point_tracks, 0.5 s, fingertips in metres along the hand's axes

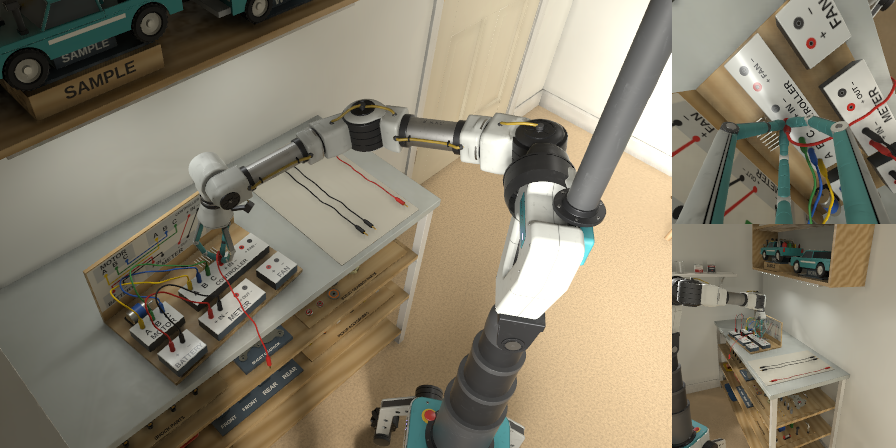R -296 84 1594, -5 68 73, -29 69 -66, 3, tips 0 -4 198, 9 6 197, -8 5 197. Base. Camera 2107, 4 -68 -73
0: (215.7, 224.1, 1.505)
1: (221.6, 252.3, 1.601)
2: (217.9, 258.9, 1.586)
3 thumb: (0.000, -0.004, 0.198)
4 index: (0.009, 0.006, 0.197)
5 middle: (-0.008, 0.005, 0.197)
base: (0.000, 0.000, 0.000)

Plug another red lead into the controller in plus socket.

0: (216.8, 228.7, 1.519)
1: (224.1, 254.5, 1.620)
2: (218.3, 264.8, 1.596)
3 thumb: (0.000, 0.011, 0.191)
4 index: (-0.014, -0.008, 0.187)
5 middle: (0.015, -0.008, 0.187)
